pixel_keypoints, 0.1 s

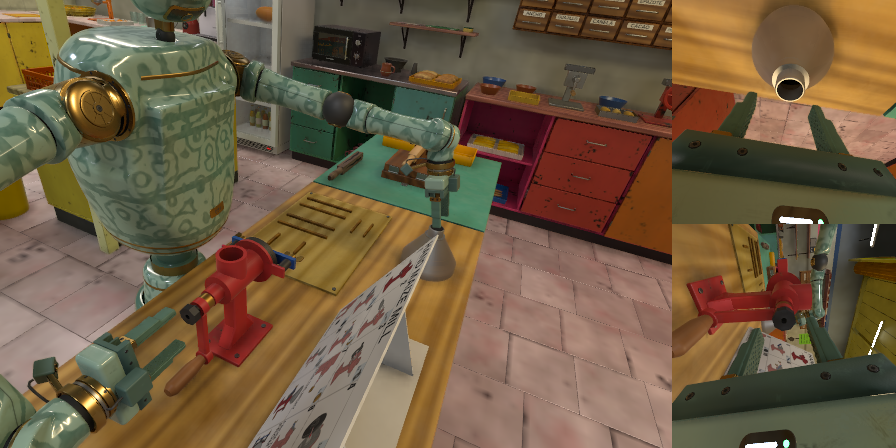R -254 166 592, 42 -43 80, -4 -89 -45, 55. L 273 -18 1005, 12 91 39, 48 -40 78, 66. Base. Camera 622, 10 -85 -51

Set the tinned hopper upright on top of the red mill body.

R264750500340686500329631500 L600429509606484509597504510 B500500500
